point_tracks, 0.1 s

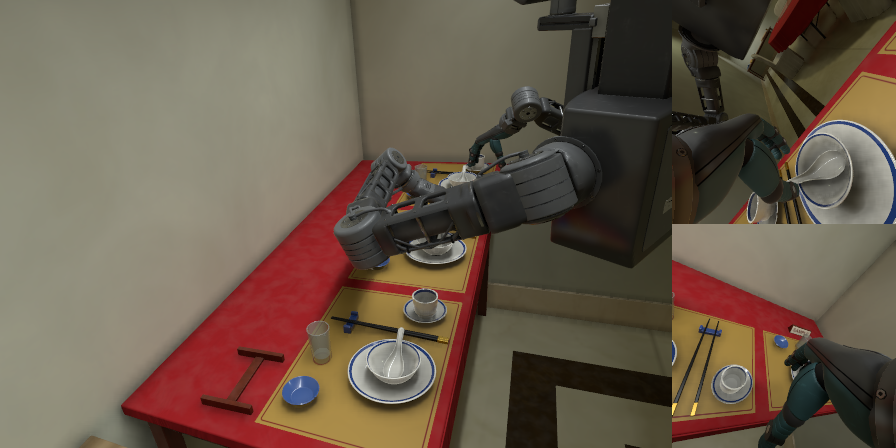R 462 -175 1385, 11 89 44, -60 -29 74, 96, tips 15 -12 123, 21 106 124, 4 106 125, -13 107 122. L 288 -11 1276, 30 66 69, -91 -2 42, 44, tips 15 -18 125, 24 -77 126, 7 -77 125, -10 -40 66. Base. Camera 1435, -11 -89 -44
0: (487.7, 126.9, 1.333)
1: (502.9, 169.4, 1.342)
2: (470.5, 162.0, 1.428)
3: (0.015, -0.012, 0.123)
4: (0.021, 0.106, 0.124)
5: (0.004, 0.106, 0.125)
6: (-0.013, 0.107, 0.122)
10: (430.7, 188.7, 1.194)
11: (426.1, 218.8, 1.289)
12: (448.7, 219.3, 1.263)
13: (0.015, -0.018, 0.125)
14: (0.024, -0.077, 0.126)
15: (0.007, -0.077, 0.125)
16: (-0.010, -0.040, 0.066)
base: (0.000, 0.000, 0.000)

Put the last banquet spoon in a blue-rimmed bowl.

0: (487.7, 126.8, 1.333)
1: (502.8, 169.4, 1.342)
2: (470.5, 161.9, 1.428)
10: (435.7, 176.9, 1.174)
11: (421.4, 208.3, 1.281)
12: (463.6, 208.7, 1.233)
13: (0.015, 0.010, 0.123)
14: (0.024, -0.105, 0.124)
15: (0.007, -0.106, 0.125)
16: (-0.010, -0.040, 0.065)
